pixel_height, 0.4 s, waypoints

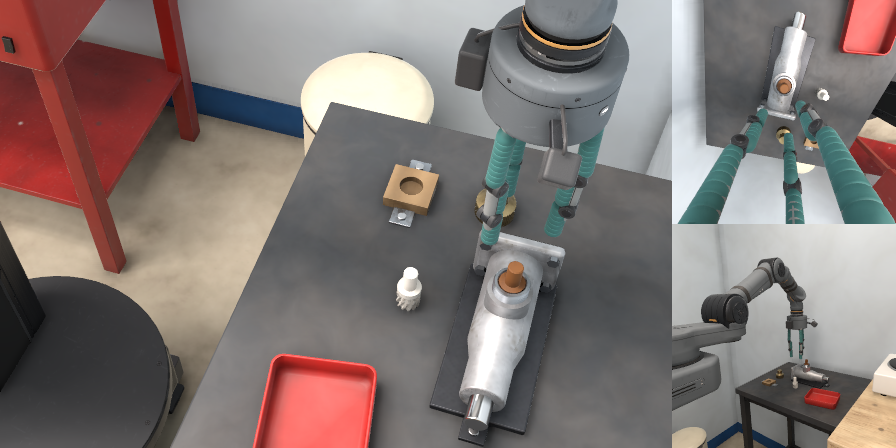R 161 653 512, 0 100 0, -78 0 -62, 52. Camera 792, 0 80 61, 100 0 0

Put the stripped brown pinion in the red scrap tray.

R516266116500500500500
